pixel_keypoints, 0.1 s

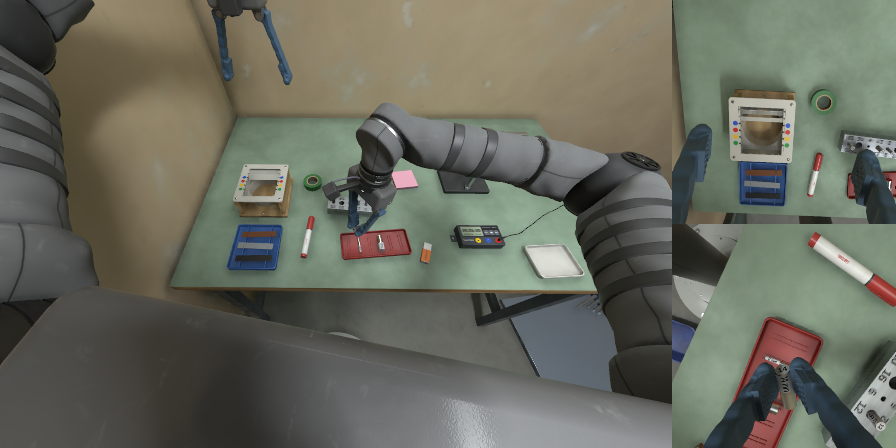R 54 6 574, -11 60 79, -60 -68 43, 12. L -179 -339 523, 0 54 84, 99 10 -7, 124. Camera 593, 0 -54 -84

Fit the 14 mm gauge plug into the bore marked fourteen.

R546440524526496515523486508 L403172500
